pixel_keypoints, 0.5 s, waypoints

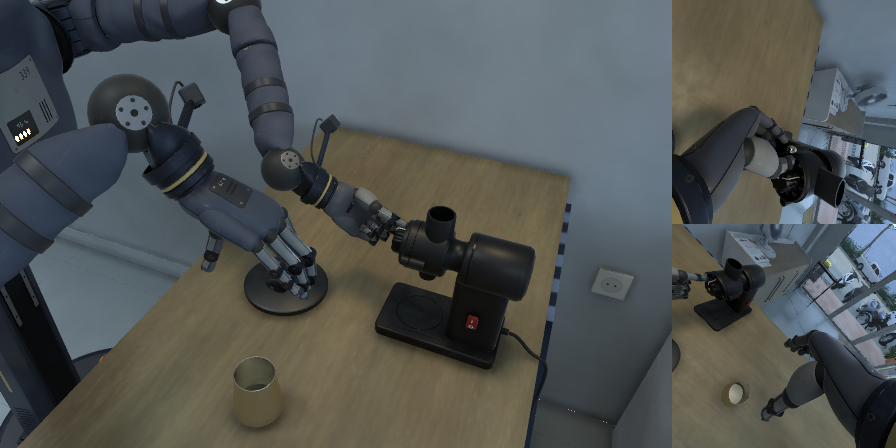R -91 53 631, -1 79 62, 99 11 -12, 96, tips 15 -12 123, 21 106 124, 4 106 125, -13 107 122, -28 104 102. L 116 3 898, 81 42 -40, -34 -22 -92, 11, tips 12 -28 125, 15 -65 125, 7 -43 74, -10 -40 66, -21 -39 59. Base. Camera 717, 1 -79 -61

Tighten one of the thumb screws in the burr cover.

R412437500 L521445516568496504570507497t503499500i500500500m500500500r500500499l500500500 B500500500
